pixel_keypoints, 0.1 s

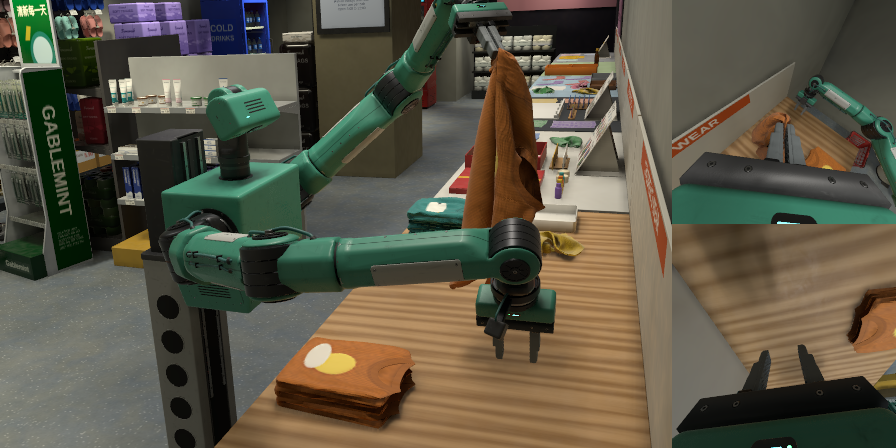R 283 200 1065, 17 78 60, -94 -6 34, 40. L 305 -329 1290, 21 79 -58, -97 11 -20, 4. Base. Camera 727, -5 -95 -30

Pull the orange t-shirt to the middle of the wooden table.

R677606500698692500659685500 L638184500651242500665241500 B500500500
